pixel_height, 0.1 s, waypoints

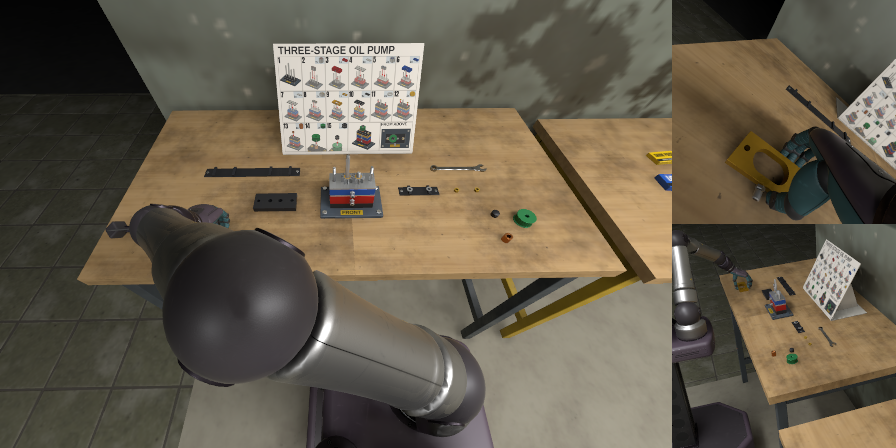R -316 578 365, 0 100 0, -7 0 100, 48, tips 16 15 125, 21 78 125, 4 78 125, -12 77 121, -27 72 110. Camera 594, 0 82 57, 100 0 0

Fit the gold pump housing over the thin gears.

R204229048500499499485t499526494i500483497m501490498r500497500l500500500
